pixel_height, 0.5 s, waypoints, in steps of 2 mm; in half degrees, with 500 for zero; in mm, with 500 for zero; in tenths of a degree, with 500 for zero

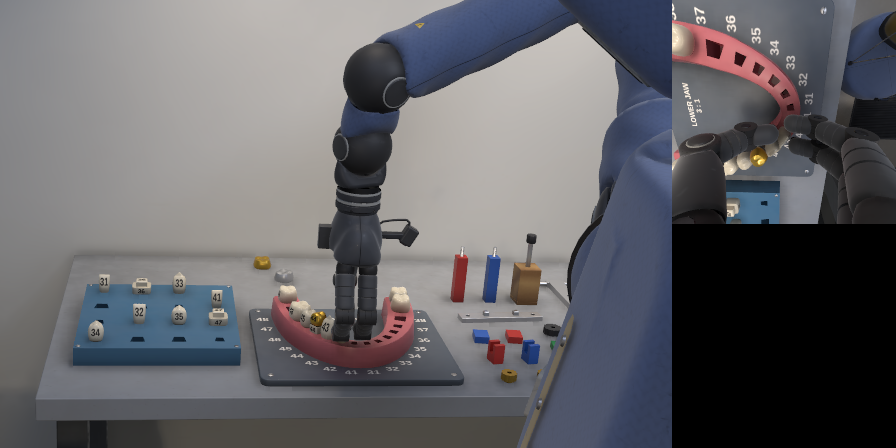R 55 565 1329, 0 100 1, 11 1 -99, 8, tips 0 -18 159, 15 9 159, -15 16 161. Base. Camera 1420, 2 30 95, 100 -7 0

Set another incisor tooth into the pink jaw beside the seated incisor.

R308296443500482501509t500496500i500510501m500504500 B500500500
